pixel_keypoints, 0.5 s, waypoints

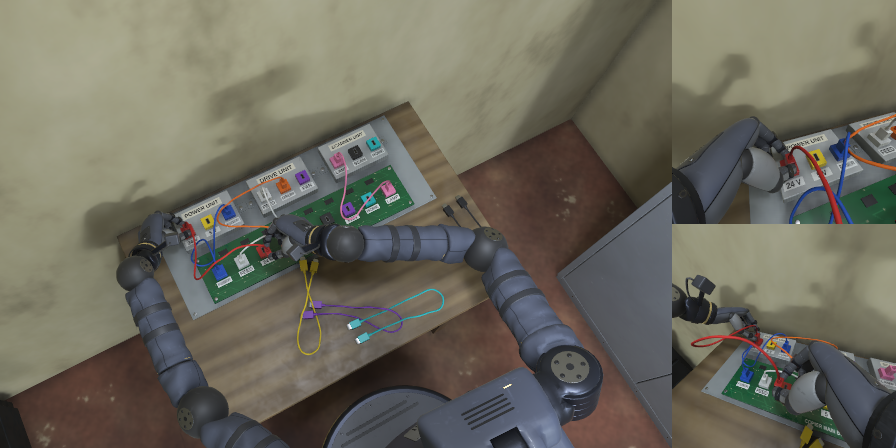R -142 57 1409, -52 53 67, -47 -83 29, 3, tips 16 35 124, 16 60 125, 7 45 63, -10 43 56, -22 42 51. L -354 10 1504, 46 2 89, 48 83 -27, 3, tips 17 -33 124, 16 -58 125, 7 -45 63, -10 -43 56, -22 -42 51. Base. Camera 1489, 3 -35 -94

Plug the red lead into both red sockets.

R459492501434541502432532501t505532484i507467483m500500500r500500500l500500500 L312509516352516514348507513t502466484i507533482m500501500r500500500l500500500 B500500500
